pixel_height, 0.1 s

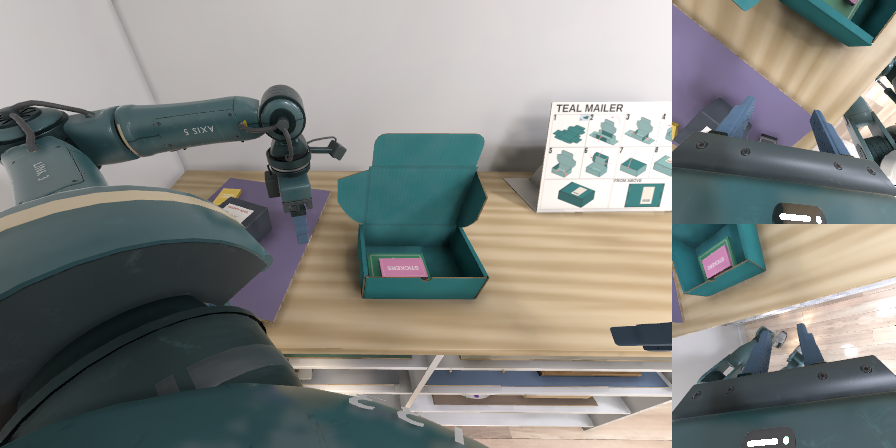R 368 309 143, -25 89 38, 96 28 -2, 36. L -71 330 383, 2 100 3, 23 3 -97, 77. Base. Head 47 41. Camera 476, 0 66 75, 100 0 0

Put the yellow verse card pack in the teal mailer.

R640338167500500500500 L275213148502478499500 B500500500
